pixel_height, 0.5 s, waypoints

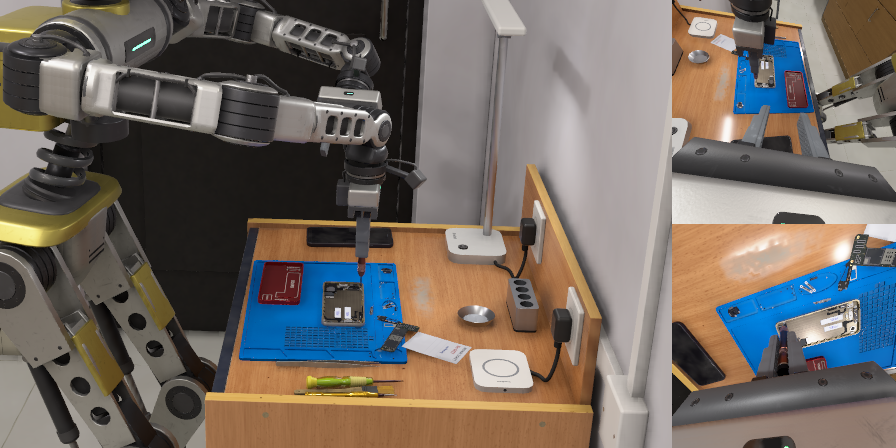R 64 744 1693, 0 100 0, -8 0 -100, 11. L 22 641 1889, -19 60 -78, -97 0 24, 40. Base. Camera 825, 1 38 92, 100 -3 0

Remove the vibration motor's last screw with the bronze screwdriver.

R361248079501372500489 L338148184500500500500
